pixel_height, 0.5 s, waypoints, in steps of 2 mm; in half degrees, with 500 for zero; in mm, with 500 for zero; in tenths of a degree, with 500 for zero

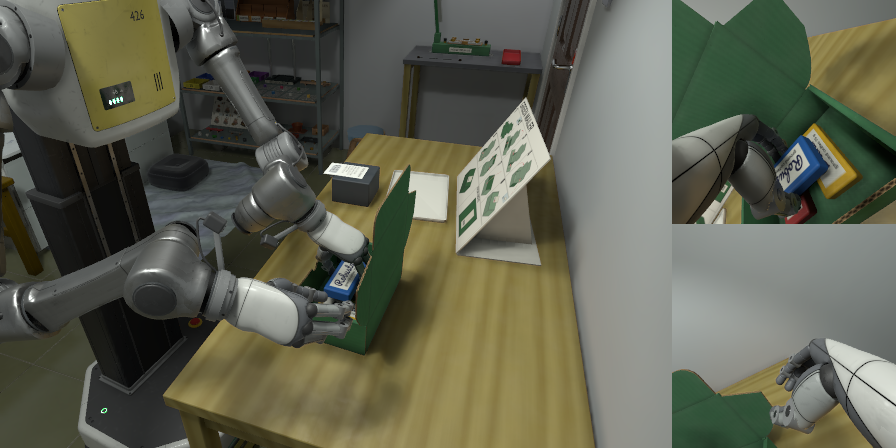R -9 447 490, 61 50 61, 71 0 -71, 30, tips 15 27 134, 25 74 136, 7 73 135, -11 44 71. L 22 573 709, 12 95 30, -92 0 38, 50, tips 13 -14 134, 26 -80 136, 7 -80 135, -11 -47 60. Base. Camera 1403, 0 54 84, 100 0 0

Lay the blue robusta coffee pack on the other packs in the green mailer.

R330303478500500500501t500500500i500500500m500500500r500500500 L347286402499500500485t499486498i500507499m500507498r500500500 B500500500
